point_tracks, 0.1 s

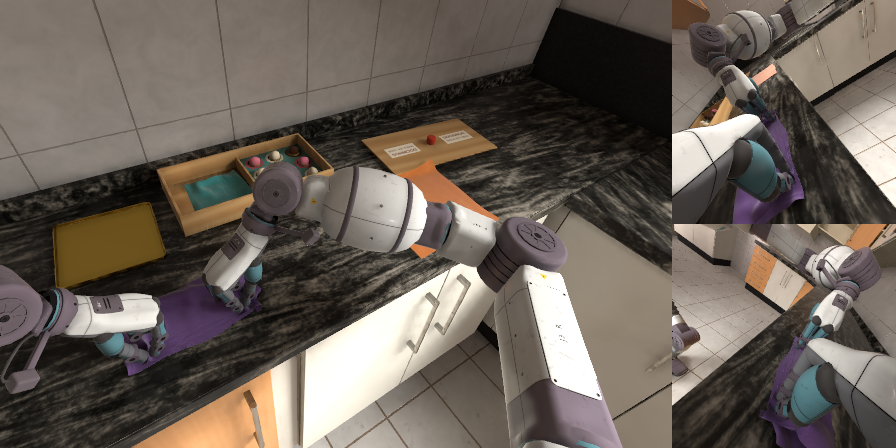R -190 154 742, -6 72 69, -79 39 -48, 0, tips 20 47 153, 25 63 155, 9 55 80. L -331 221 661, -7 71 70, -79 39 -48, 0, tips 22 -49 153, 25 -69 155, 9 -56 80. Base. Camera 662, 7 -72 -70
0: (230.1, 261.9, 0.659)
1: (242.6, 299.1, 0.747)
2: (233.4, 304.2, 0.738)
3: (0.020, 0.047, 0.153)
4: (0.025, 0.063, 0.155)
5: (0.009, 0.055, 0.080)
10: (123.0, 312.7, 0.576)
11: (139.1, 353.2, 0.656)
12: (150.9, 346.9, 0.665)
13: (0.022, -0.049, 0.153)
14: (0.025, -0.069, 0.155)
15: (0.009, -0.056, 0.080)
base: (0.000, 0.000, 0.000)

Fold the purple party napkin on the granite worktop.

0: (232.0, 261.2, 0.662)
1: (248.2, 296.2, 0.754)
2: (231.0, 305.6, 0.736)
3: (0.022, 0.029, 0.154)
4: (0.022, 0.086, 0.156)
5: (0.009, 0.054, 0.089)
10: (121.7, 313.5, 0.576)
11: (132.3, 357.0, 0.651)
12: (155.1, 344.8, 0.669)
13: (0.021, -0.029, 0.153)
14: (0.022, -0.087, 0.155)
15: (0.009, -0.055, 0.089)
